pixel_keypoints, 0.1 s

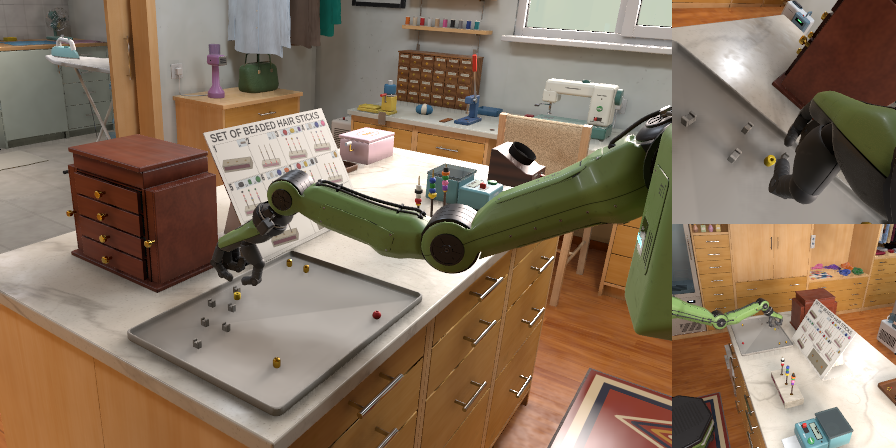R -184 113 1129, -4 93 36, -90 -19 40, 9, tips 17 29 106, 18 64 108, 6 43 74, -10 40 66. Base. Camera 551, 4 -93 -36

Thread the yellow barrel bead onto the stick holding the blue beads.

R401504501410595500395589502t500499500i499501500m500500500r500500500 B500500500
